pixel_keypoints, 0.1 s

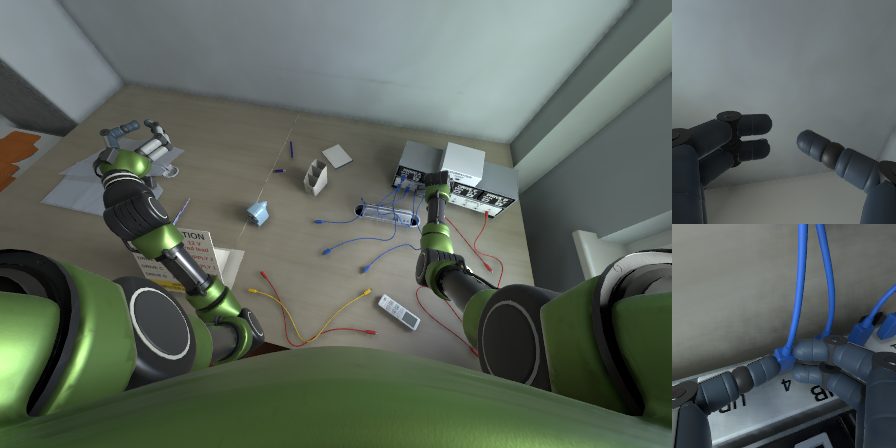R 398 -129 1013, -10 -4 99, -92 -38 -11, 8, tips 0 -11 126, 12 15 129, -12 13 131. L -437 -231 513, 9 -93 35, -99 -12 -6, 20, tips 0 19 129, 12 -18 130, -12 -18 130. Base. Head 0 62. Camera 1620, 0 -47 -88

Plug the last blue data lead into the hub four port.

R601452501588457500585455502t500511494i500487495m500489493 L289413501300346501321350502t500500500i500500500m500500500 B500500500 E500500
